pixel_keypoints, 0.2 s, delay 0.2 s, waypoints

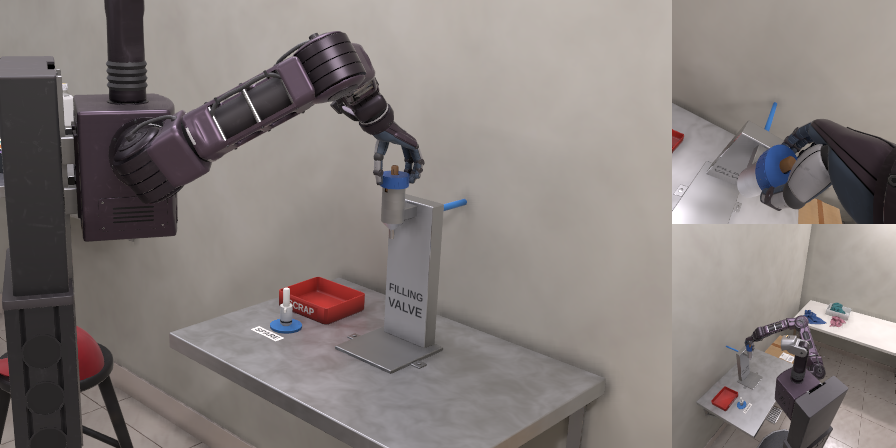R 110 -88 1706, -3 96 29, 86 -12 49, 49, tips 13 8 105, 18 70 105, 3 70 105, -11 64 103, -23 66 92. Base. Camera 775, 3 -96 -29

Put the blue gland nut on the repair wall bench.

R560323497546420500569415495t502529494i499485497m500491498r500497499l500500500 B500500500
